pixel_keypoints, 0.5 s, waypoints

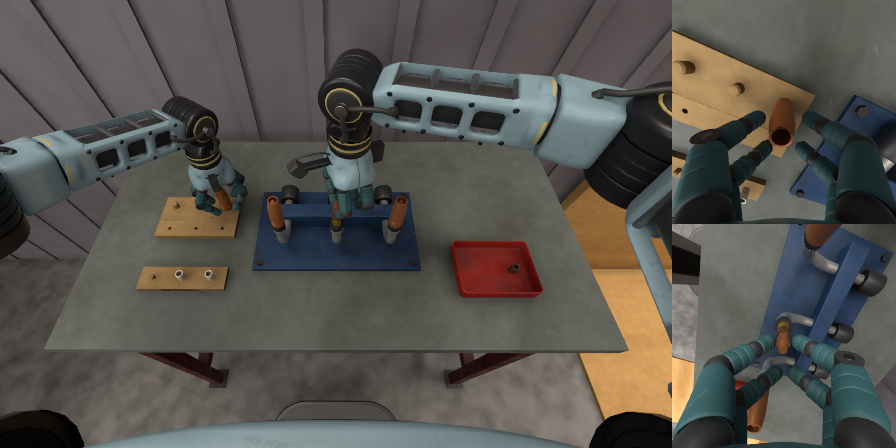R 19 -37 561, 0 55 84, -33 -79 52, 15, tips 19 -15 130, 19 16 131, -19 11 129, -19 -9 129. L -250 -49 722, -3 55 83, 92 -31 24, 36, tips 19 26 130, 19 -26 131, -19 -20 130, -19 20 130. Base. Head 0 57. Camera 633, 0 -55 -84

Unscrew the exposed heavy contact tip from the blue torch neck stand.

R508409474496490484516475473t499498501i500502500m500506503r500492503 L344409367379467387354477387t500499501i500501500m500496501r500504501 B500500500
